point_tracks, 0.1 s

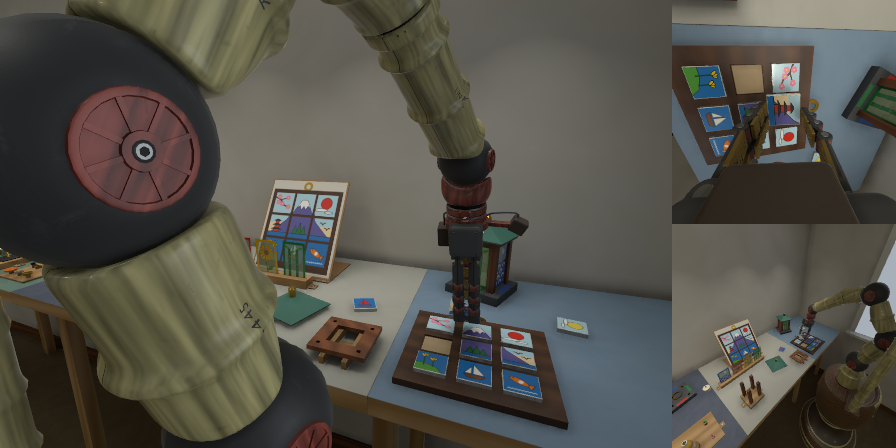R 250 149 658, 16 90 39, 36 -43 83, 51. Base. Camera 1210, -2 -97 -24
0: (465.6, 245.8, 0.611)
1: (465.4, 313.1, 0.629)
2: (467.1, 290.2, 0.688)
base: (0.000, 0.000, 0.000)

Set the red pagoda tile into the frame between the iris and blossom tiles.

0: (449.5, 255.0, 0.607)
1: (445.1, 324.2, 0.613)
2: (448.5, 306.9, 0.668)
